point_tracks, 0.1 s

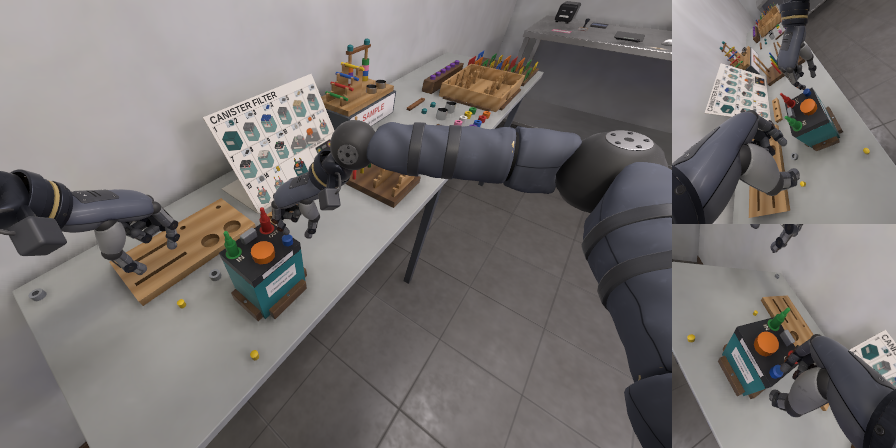R -78 14 584, 0 70 71, -98 -13 13, 17, tips 15 24 124, 15 70 125, 7 43 74, -10 40 66, -22 39 60. L -272 45 439, 0 70 71, -50 62 -60, 23, tips 15 -20 124, 15 -73 125, 7 -44 74, -10 -40 66, -21 -39 59. Base. Head -6 46. Camera 621, 0 -70 -72
0: (289.4, 182.1, 0.499)
1: (305.0, 231.4, 0.582)
2: (286.9, 228.9, 0.586)
3: (0.015, 0.024, 0.124)
4: (0.015, 0.070, 0.125)
5: (0.007, 0.043, 0.074)
6: (-0.010, 0.040, 0.066)
7: (-0.022, 0.039, 0.060)
10: (110.3, 190.6, 0.353)
11: (141.3, 262.9, 0.426)
12: (166.6, 243.3, 0.452)
13: (0.015, -0.020, 0.124)
14: (0.015, -0.073, 0.125)
15: (0.007, -0.044, 0.074)
16: (-0.010, -0.040, 0.066)
17: (-0.021, -0.039, 0.059)
base: (0.000, 0.000, 0.000)
head: (-0.100, 0.799)

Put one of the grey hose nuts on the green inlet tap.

0: (289.3, 182.2, 0.499)
1: (304.9, 231.5, 0.582)
2: (286.8, 229.0, 0.587)
3: (0.015, 0.025, 0.124)
5: (0.006, 0.043, 0.074)
10: (87.7, 198.4, 0.375)
11: (121.2, 266.7, 0.447)
12: (145.7, 246.1, 0.475)
13: (0.015, -0.019, 0.124)
14: (0.015, -0.075, 0.125)
15: (0.007, -0.044, 0.073)
head: (-0.103, 0.798)
